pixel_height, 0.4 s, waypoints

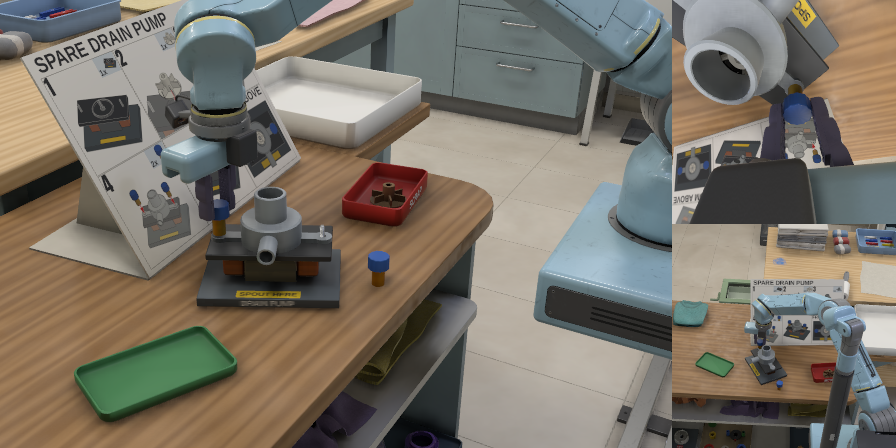R -131 440 916, 0 100 1, -58 0 -81, 25. Camera 547, 0 46 89, 100 -1 0

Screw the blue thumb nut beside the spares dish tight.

R227202106500591500475
